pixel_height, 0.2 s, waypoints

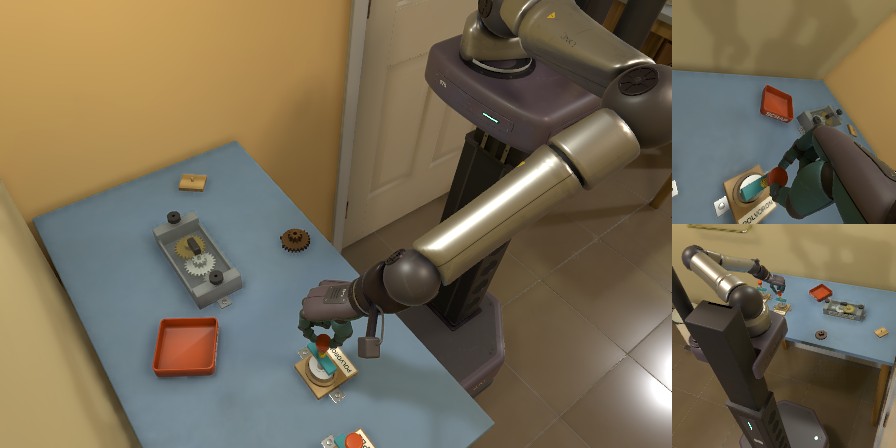R 25 770 436, 0 100 -1, -95 1 31, 9, tips 15 29 124, 16 62 125, 7 45 63, -10 43 56, -22 42 51. Base. Camera 899, 5 74 67, 100 -6 0

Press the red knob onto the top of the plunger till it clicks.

R322338127500500500491t500499500i500501500m500500500r500500500l500499500 B499500500
